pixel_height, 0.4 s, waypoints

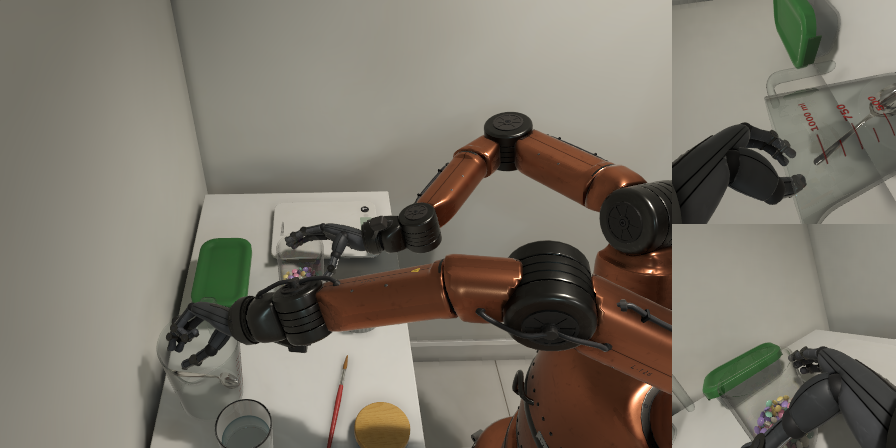R -56 774 747, -74 37 -56, -60 0 80, 81, tips 13 -19 99, 18 98 99, 3 99 101, -10 99 97. L -224 712 497, -67 62 -41, 59 11 -80, 20, tips 13 -23 104, 21 -55 105, 6 -56 105, -8 -34 55. Camera 851, 0 68 74, 100 0 0

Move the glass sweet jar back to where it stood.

R301263071499500500500t500508504i500491505m500490504r500492504 L192321194500500500520t500510500i499489500m500490500r500500500
